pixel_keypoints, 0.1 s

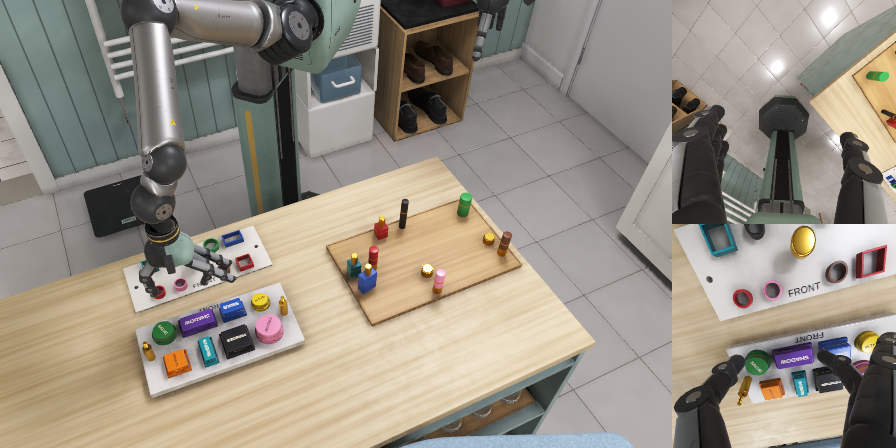R -318 123 1249, 3 69 72, 97 -20 16, 84, tips 0 -55 145, 23 101 131, 0 46 146, -23 102 129. L 360 -453 1485, -1 66 75, -37 69 -62, 126, tips 0 76 145, 23 -74 147, 0 -74 147, -23 -74 147. Base. Camera 1122, 0 -66 -75

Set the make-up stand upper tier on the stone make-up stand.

R339504532330565534370555529t500509500i500502498m500488500r500500500 L656153500639245500652200500 B500500500
